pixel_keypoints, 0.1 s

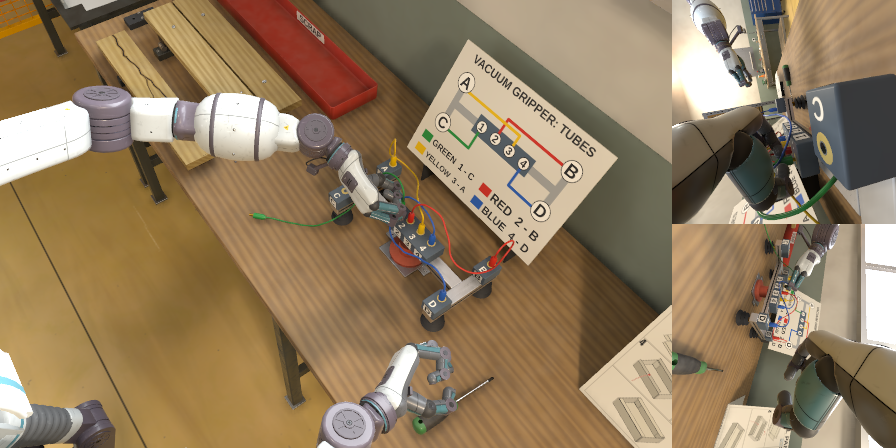R 207 275 1064, 91 20 35, 0 -87 49, 9, tips 24 37 133, 26 80 136, 9 54 92. L 155 -45 1362, 90 19 40, -10 -79 60, 0, tips 24 -43 134, 27 -73 136, 9 -54 92. Camera 1229, 0 -56 -83

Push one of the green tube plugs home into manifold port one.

R557720500617743501616723499t500500500i499501500m500500500 L521452500567465499569473502t501494497i501506497m500500498
